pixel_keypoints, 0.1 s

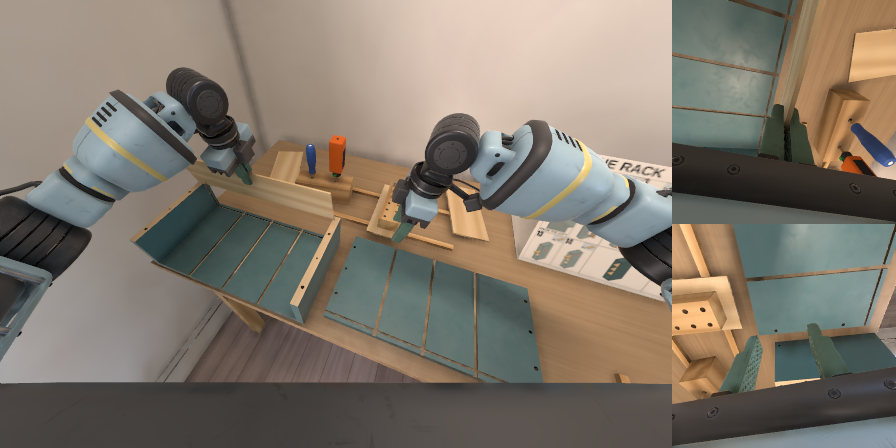R 139 6 498, -17 61 78, -22 74 -63, 50. L -218 -114 557, 6 47 88, 33 -84 43, 3. Base. Head 0 50. Camera 562, 0 -64 -77

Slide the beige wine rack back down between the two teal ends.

R587444499562484504560523495 L397358537417421512414427514 B500500500
